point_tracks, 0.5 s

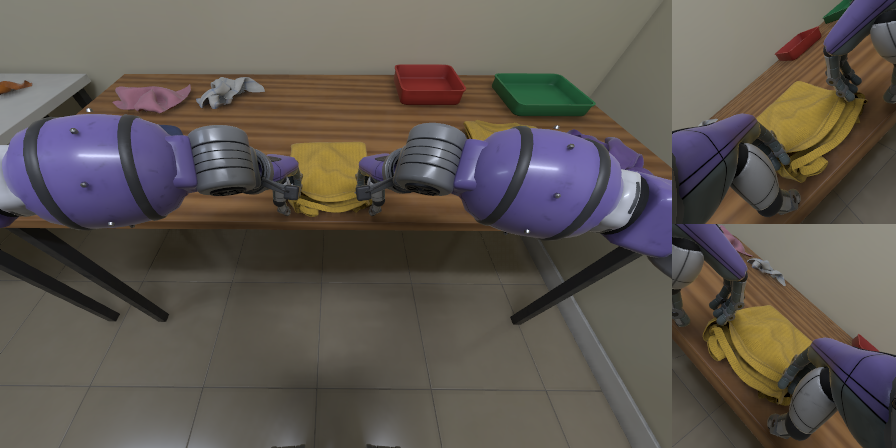R 66 -47 527, -2 56 83, -27 -80 53, 35, tips 15 24 124, 21 72 125, 4 74 125, -13 74 122. L -93 -46 528, 2 56 83, -23 81 -54, 34, tips 15 -24 124, 21 -72 125, 4 -73 125, -13 -73 122. Base. Head 0 52. Camera 436, 0 -62 -78
0: (376.9, 153.8, 0.428)
1: (372.5, 210.5, 0.513)
2: (363.4, 190.1, 0.542)
3: (0.015, 0.024, 0.124)
4: (0.021, 0.072, 0.125)
5: (0.004, 0.074, 0.125)
6: (-0.013, 0.074, 0.122)
10: (277.4, 154.1, 0.428)
11: (284.7, 210.6, 0.513)
12: (293.5, 190.4, 0.542)
13: (0.015, -0.024, 0.124)
14: (0.021, -0.072, 0.125)
15: (0.004, -0.073, 0.125)
16: (-0.013, -0.073, 0.122)
base: (0.000, 0.000, 0.000)
head: (0.000, 0.902)

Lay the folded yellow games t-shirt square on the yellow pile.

0: (377.3, 155.3, 0.420)
1: (369.5, 205.7, 0.516)
2: (363.3, 190.0, 0.534)
3: (0.015, 0.034, 0.122)
4: (0.021, 0.064, 0.124)
5: (0.004, 0.068, 0.125)
6: (-0.013, 0.064, 0.122)
10: (277.3, 155.3, 0.421)
11: (287.5, 206.4, 0.515)
12: (294.2, 189.1, 0.536)
13: (0.015, -0.029, 0.124)
14: (0.021, -0.065, 0.125)
15: (0.004, -0.067, 0.125)
16: (-0.013, -0.065, 0.122)
head: (-0.002, 0.902)
